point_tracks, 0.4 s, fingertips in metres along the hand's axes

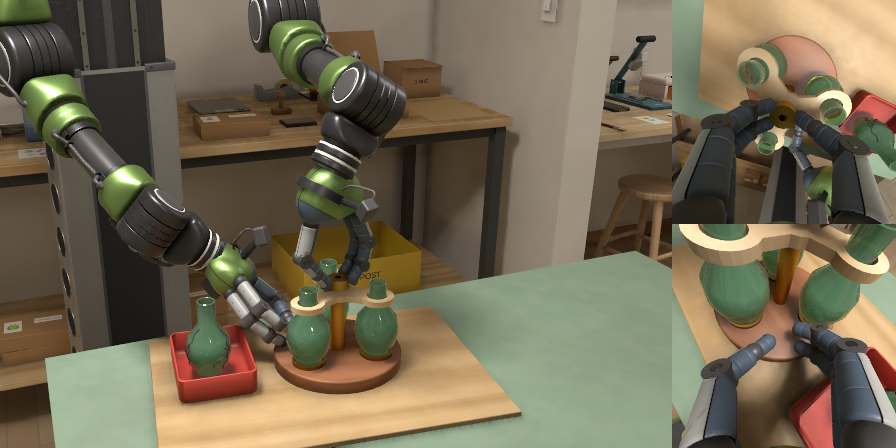R -69 146 1077, 71 70 -11, -25 10 -96, 18, tips 0 -18 145, 12 18 147, -12 18 147. L 2 68 1023, 9 91 41, -82 30 -49, 19, tips 0 19 144, 12 -17 146, -12 -18 146. Base. Camera 561, 1 -94 -35
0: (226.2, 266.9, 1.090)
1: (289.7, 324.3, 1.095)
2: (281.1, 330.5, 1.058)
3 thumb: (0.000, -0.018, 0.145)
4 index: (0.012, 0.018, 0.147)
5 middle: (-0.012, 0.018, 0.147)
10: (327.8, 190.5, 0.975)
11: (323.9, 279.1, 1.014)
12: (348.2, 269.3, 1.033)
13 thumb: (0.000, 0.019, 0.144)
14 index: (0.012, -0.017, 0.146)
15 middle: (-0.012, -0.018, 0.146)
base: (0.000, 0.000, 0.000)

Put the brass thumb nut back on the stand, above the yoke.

0: (226.4, 269.8, 1.092)
1: (289.9, 327.3, 1.100)
2: (279.8, 334.6, 1.057)
3 thumb: (0.000, -0.024, 0.148)
10: (327.3, 186.9, 0.988)
11: (327.1, 272.8, 1.030)
12: (343.9, 274.4, 1.019)
13 thumb: (0.000, 0.008, 0.140)
14 index: (0.012, -0.009, 0.144)
15 middle: (-0.012, -0.010, 0.144)
